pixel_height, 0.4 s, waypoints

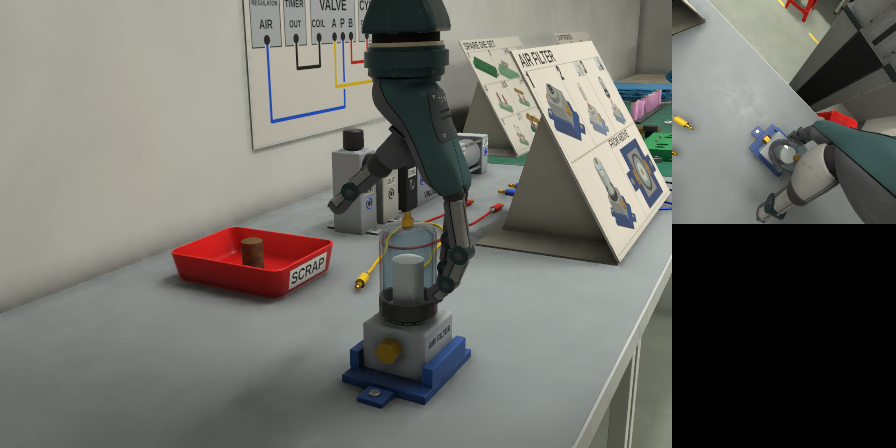R 32 170 579, -52 80 30, 69 60 -40, 96, tips 12 4 127, 22 119 118, 4 121 121. Camera 297, -1 27 96, 100 3 0

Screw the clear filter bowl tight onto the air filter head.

R376230127500500500446t507552493i499488506m500485506
